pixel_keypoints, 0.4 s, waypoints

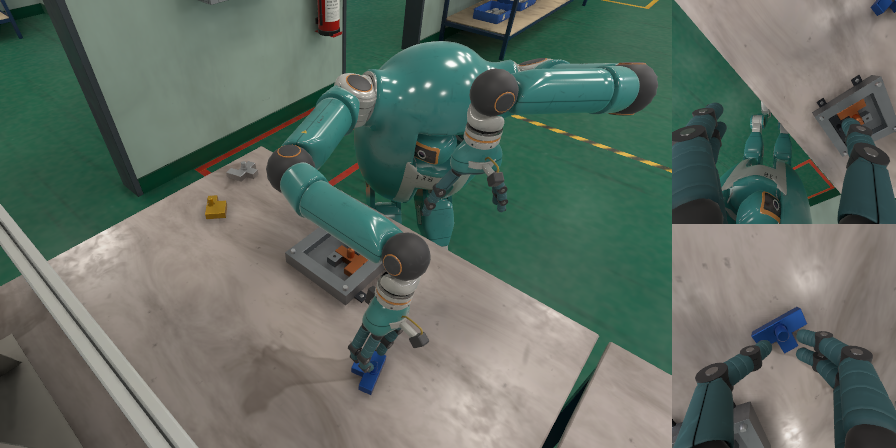R 69 236 769, -15 80 58, -74 29 -60, 26, tips 0 -22 145, 12 22 146, -12 21 147. L 250 -36 830, 1 73 68, -99 10 -10, 126, tips 0 75 145, 12 -74 147, -12 -74 147. Base. Camera 763, -1 -73 -68

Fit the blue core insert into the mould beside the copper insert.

R554641517545698511533713521t500506500i500494500m500493500 L639394500 B500500500
